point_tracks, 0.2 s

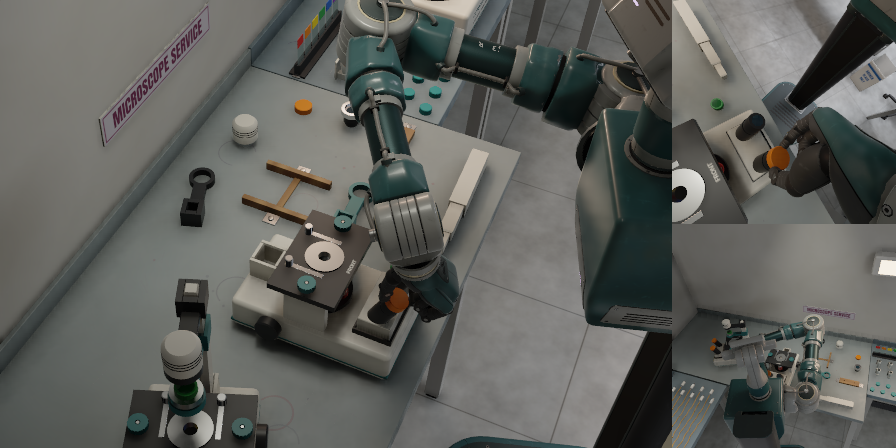R 88 100 1329, -45 47 76, 89 18 42, 16, tips 15 25 124, 15 67 125, 6 46 62, -10 42 56, -22 42 51. Base. Camera 1186, 5 -68 -73
0: (447.2, 257.6, 1.238)
1: (388.1, 294.6, 1.321)
2: (410.9, 298.4, 1.337)
3: (0.015, 0.025, 0.124)
4: (0.015, 0.067, 0.125)
5: (0.006, 0.046, 0.062)
6: (-0.010, 0.042, 0.056)
7: (-0.022, 0.042, 0.051)
base: (0.000, 0.000, 0.000)

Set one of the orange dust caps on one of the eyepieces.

0: (446.3, 258.4, 1.239)
1: (392.1, 296.1, 1.326)
2: (405.3, 298.3, 1.335)
3: (0.017, 0.041, 0.120)
4: (0.018, 0.053, 0.121)
5: (0.006, 0.045, 0.063)
6: (-0.011, 0.042, 0.056)
